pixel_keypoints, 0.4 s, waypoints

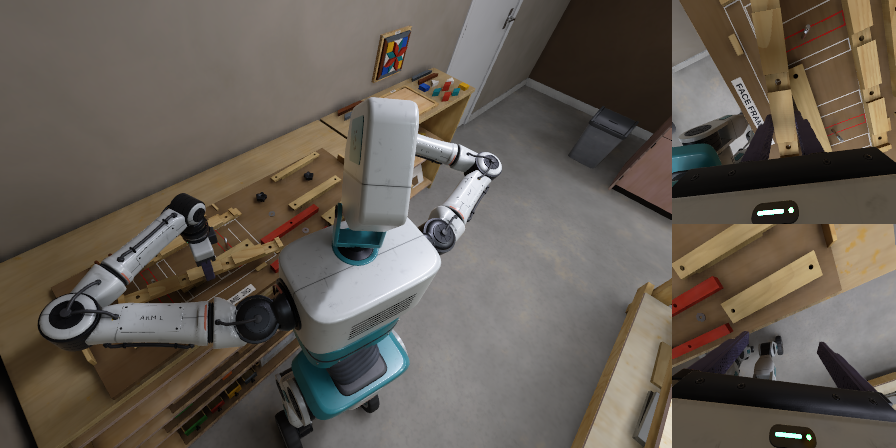R 131 -93 1188, -10 64 76, 97 -10 22, 128. L -371 132 979, -11 64 76, -50 -69 51, 38. Base. Camera 984, 11 -64 -76

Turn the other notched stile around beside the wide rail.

R544420501516462500556456501 L366547523372578509377585531 B500500500
